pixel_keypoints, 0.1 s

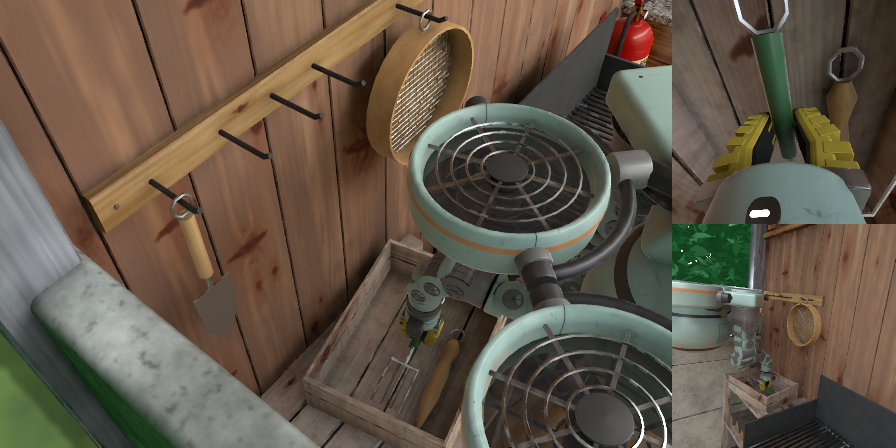R 180 231 1349, 4 65 76, 89 32 -31, 19. Camera 1226, -6 -67 -74

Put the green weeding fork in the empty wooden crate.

R585619516577664512588670514
